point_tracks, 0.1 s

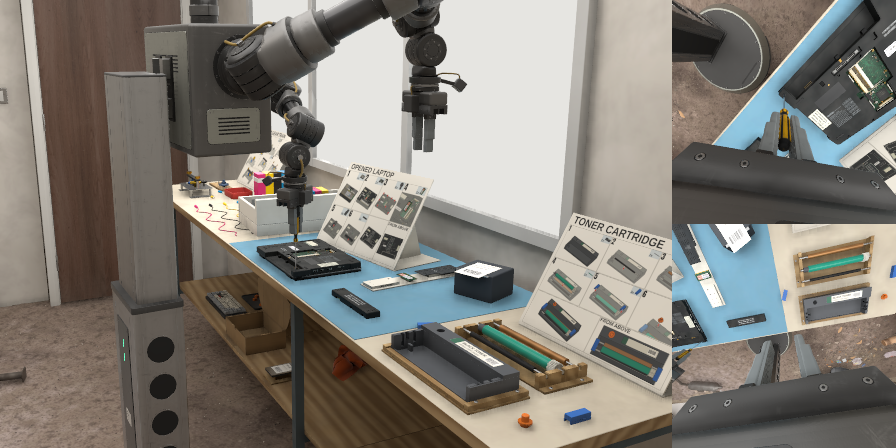R 195 -176 1616, 0 97 24, 48 21 -85, 30. L -114 14 2035, 0 97 24, 56 -20 81, 14. Base. Camera 1457, 0 -97 -24
0: (423.5, 90.3, 1.588)
1: (415.5, 143.4, 1.638)
2: (428.4, 146.0, 1.595)
10: (294.0, 186.0, 2.007)
11: (298.2, 226.7, 2.049)
12: (291.1, 229.1, 2.021)
base: (0.000, 0.000, 0.000)

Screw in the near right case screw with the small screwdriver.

0: (423.4, 90.3, 1.588)
1: (415.4, 143.3, 1.638)
2: (428.3, 146.0, 1.595)
10: (293.7, 187.1, 2.007)
11: (296.2, 228.2, 2.044)
12: (292.6, 229.7, 2.027)
